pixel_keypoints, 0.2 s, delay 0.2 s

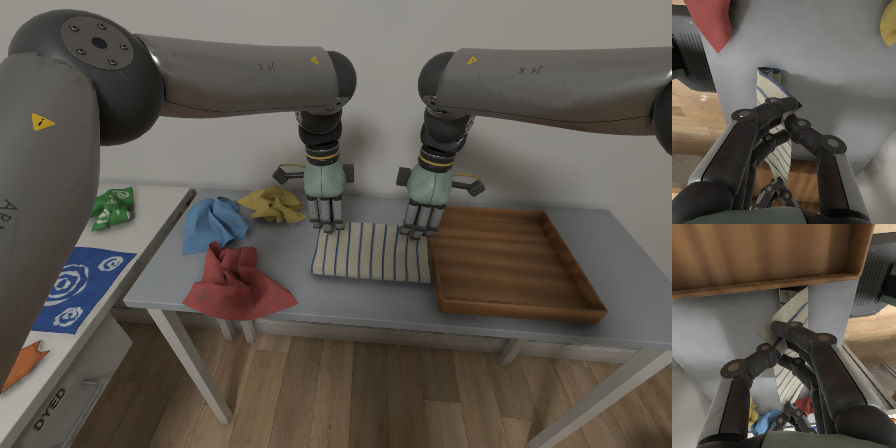R 158 13 659, -9 79 60, -10 60 -80, 0, tips 0 -7 145, 23 -6 144, 0 9 149, -23 -3 144. L -12 0 672, 7 80 60, 11 -60 79, 0, tips 0 7 145, 23 6 144, 0 -8 149, -23 2 145. Base. Camera 550, 0 -76 -66

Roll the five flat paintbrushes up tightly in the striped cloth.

R589431542575504532576512532t500511495i500500500m500487495r500500499 L490421543495493533494502533t500488494i500499500m500514495r500500500 B500500500
